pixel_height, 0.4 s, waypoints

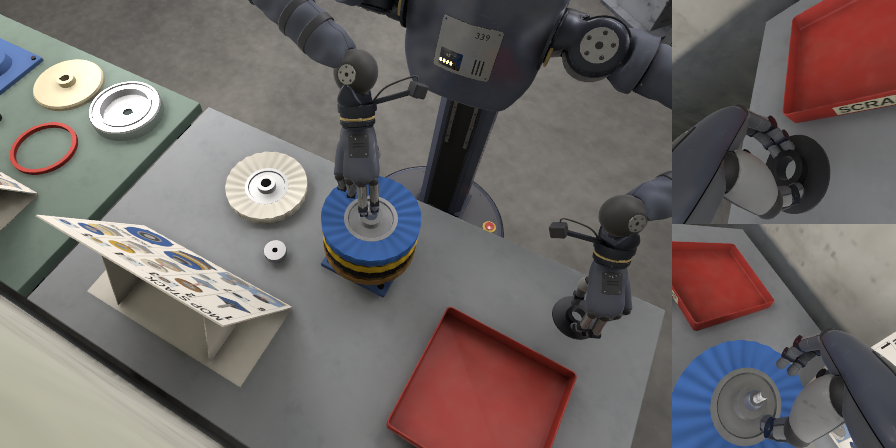R 42 748 512, 7 100 -1, -5 0 -100, 53, tips 15 13 124, 24 81 126, 6 81 125, -10 40 66, -21 39 59. L 445 911 332, 0 100 0, 8 0 100, 33, tips 14 -22 124, 23 -70 125, 6 -71 125, -10 -43 56, -22 -42 51. Base. Camera 994, -2 86 51, 100 3 0

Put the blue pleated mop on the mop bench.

R371193243500501500501t500500500i500501500m500500500r500500501l500500500 L575316069500496499485t503467489i498517495m500517494r500500500l500500500
